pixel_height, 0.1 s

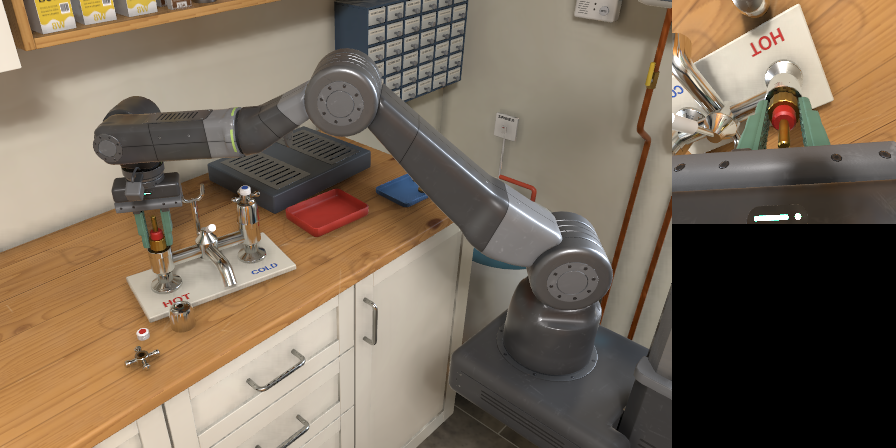R -336 589 924, 0 100 0, -98 0 -20, 29. Camera 708, -1 52 85, 100 2 0

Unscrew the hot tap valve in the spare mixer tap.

R157239117500443500471
